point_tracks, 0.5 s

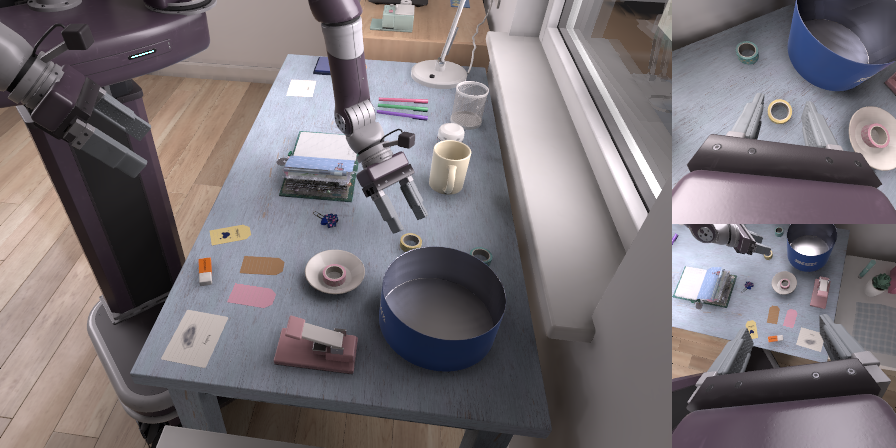R -275 -107 698, 66 48 57, 23 59 -77, 94. L 138 -9 974, 46 89 1, -79 41 -46, 54. Camera 706, 1 -74 -67
0: (48.8, 89.5, 0.630)
1: (137.7, 126.3, 0.742)
2: (131.7, 165.8, 0.654)
10: (378.5, 162.6, 0.974)
11: (393.0, 226.3, 0.957)
12: (421.0, 210.6, 0.991)

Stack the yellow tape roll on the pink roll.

0: (48.7, 89.5, 0.630)
1: (137.7, 126.3, 0.742)
2: (131.6, 165.7, 0.654)
10: (382.0, 178.7, 0.988)
11: (396.3, 241.6, 0.972)
12: (423.8, 225.6, 1.006)
